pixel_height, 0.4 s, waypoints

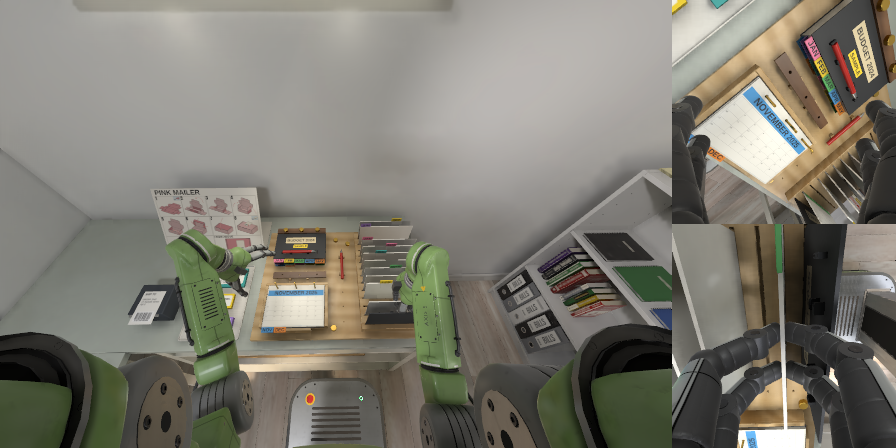R 209 701 257, 0 100 0, 1 0 -100, 0, tips 18 -7 145, 18 6 146, -18 6 145, -18 -7 145. L -258 645 338, 21 93 31, 53 -37 76, 126, tips 18 74 147, 18 -74 147, -18 -74 147, -18 74 147. Base. Camera 865, 0 77 63, 100 0 0

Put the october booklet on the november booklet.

R402298193500500500500t500530479i500458465m500459466r500541467 L254269220 B500500500
